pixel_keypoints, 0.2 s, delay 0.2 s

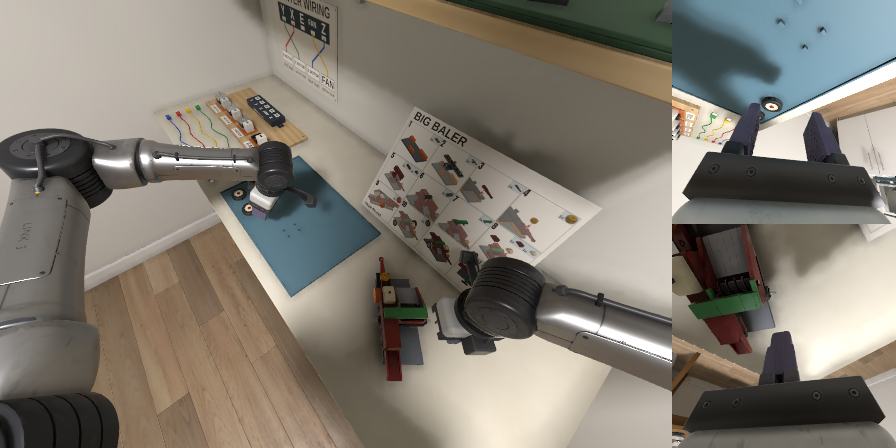R 208 192 449, 0 59 81, 100 1 0, 0. L -182 -51 657, -34 38 86, -37 78 -50, 55. Base. Head 34 54. Camera 597, 0 -59 -81

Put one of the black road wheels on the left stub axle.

R646626500 L421430592395453571415428562 B500500500
